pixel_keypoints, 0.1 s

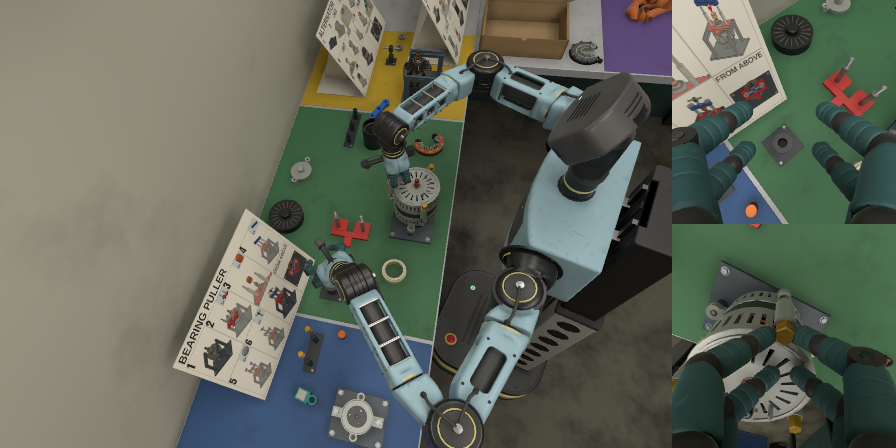R 177 -132 1214, 20 44 88, -24 -85 48, 11, tips 18 -13 131, 19 14 131, -19 13 131, -19 -11 131. L -28 94 1051, -30 -11 95, 81 -56 19, 47, tips 19 32 131, 19 -32 131, -19 -32 131, -19 32 131. Base. Camera 1198, -12 -46 -88

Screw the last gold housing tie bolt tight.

R557394500562438498557423502t501499500i500500499m500496501r500505500 L503571500t500500500i500500500m500500500r500500500 B500500500
